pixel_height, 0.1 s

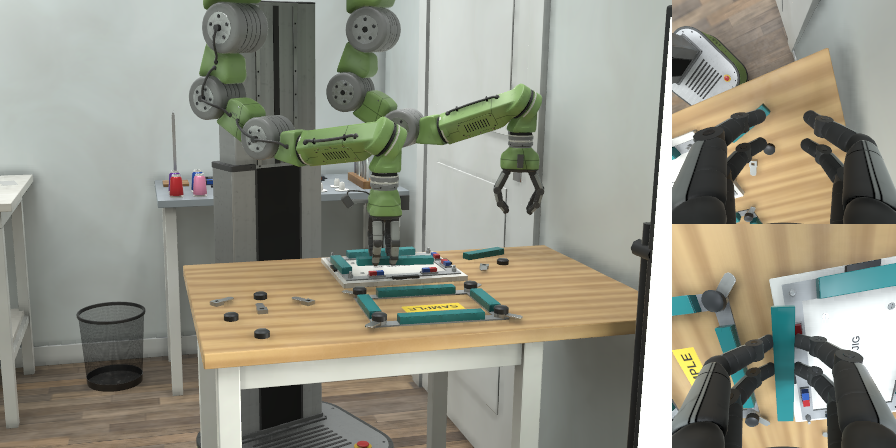R 100 447 1790, -1 100 0, -9 0 100, 18, tips 18 -17 146, 18 17 146, -18 17 146, -18 -17 146. L 444 393 2080, 0 100 0, 98 0 -17, 41, tips 19 29 147, 18 -28 147, -18 -28 146, -18 29 146. Base. Camera 509, 0 20 98, 100 0 0

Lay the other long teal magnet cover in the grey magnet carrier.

R389257055501486499485t500516494i500476489m500476489r500523490 L517206116500500500501t500500500i500500500m500500500r500500500
